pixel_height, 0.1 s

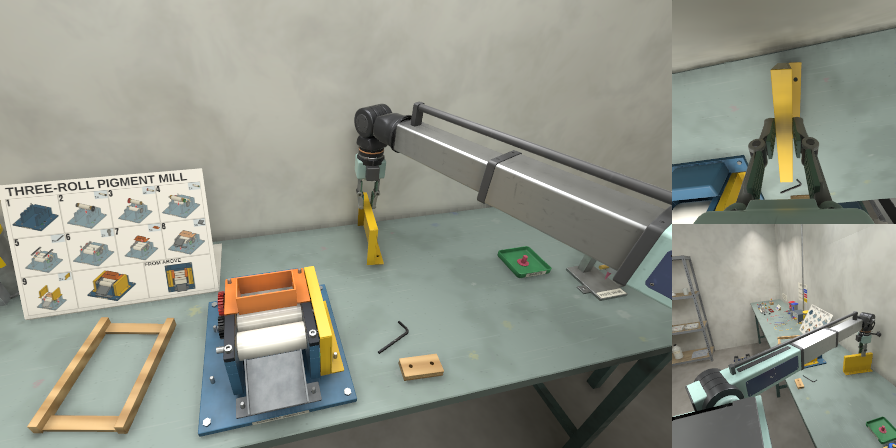R 93 512 821, 0 100 0, 100 0 9, 22. Base. Camera 648, 1 58 81, 100 -1 0

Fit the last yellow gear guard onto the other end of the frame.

R362196163500484500494 B500500500
